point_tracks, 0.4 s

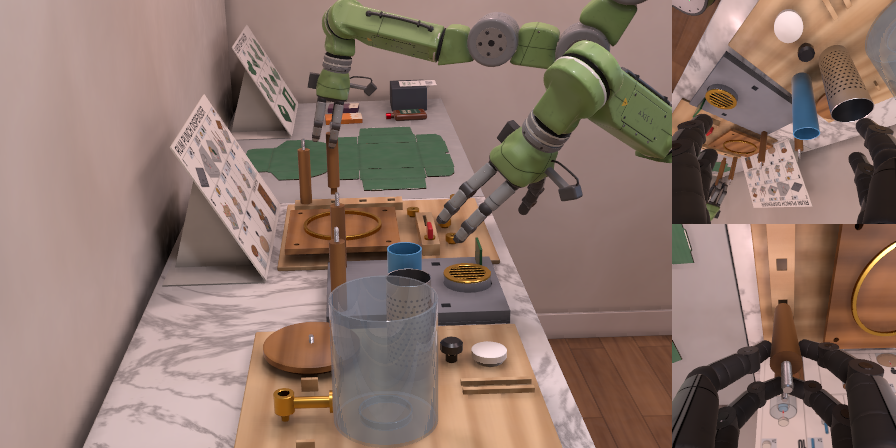R -25 -183 2001, -17 92 34, 0 35 -94, 20, tips 18 -16 146, 18 20 146, -18 6 142, -18 -6 142. L 214 -18 1330, -37 64 67, -72 27 -65, 126, tips 18 74 146, 18 -74 147, -18 -74 147, -18 74 146. Base. Camera 697, -4 -94 -35
0: (332.7, 82.5, 1.960)
1: (323.4, 134.9, 2.020)
2: (323.1, 139.7, 1.983)
3: (0.018, -0.016, 0.146)
4: (0.018, 0.020, 0.146)
5: (-0.018, 0.006, 0.142)
6: (-0.018, -0.006, 0.142)
10: (528.3, 152.0, 1.249)
11: (452.8, 224.2, 1.283)
12: (515.8, 197.5, 1.377)
13: (0.018, 0.074, 0.146)
14: (0.018, -0.074, 0.147)
15: (-0.018, -0.074, 0.147)
16: (-0.018, 0.074, 0.146)
base: (0.000, 0.000, 0.000)

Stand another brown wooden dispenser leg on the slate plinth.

0: (334.2, 81.8, 1.951)
1: (324.8, 135.4, 2.004)
2: (324.6, 138.4, 1.981)
3: (0.018, 0.001, 0.139)
4: (0.018, -0.006, 0.136)
5: (-0.018, -0.007, 0.136)
6: (-0.018, 0.007, 0.136)
10: (528.3, 151.9, 1.249)
11: (452.8, 224.2, 1.283)
12: (515.8, 197.4, 1.377)
13: (0.018, 0.073, 0.147)
